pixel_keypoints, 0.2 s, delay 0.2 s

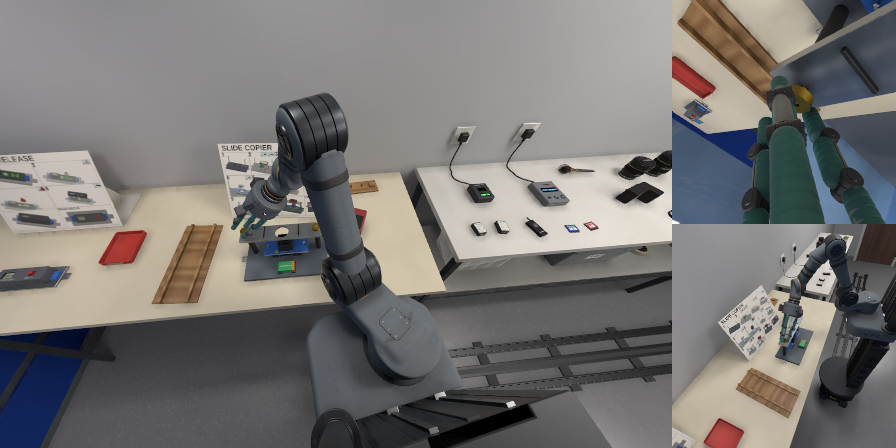R -305 15 729, -65 49 58, 76 34 56, 33. Base. Head -13 54. Camera 760, 0 -59 -80

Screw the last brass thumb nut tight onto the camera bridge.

R423477502399503506413509499 B500500500
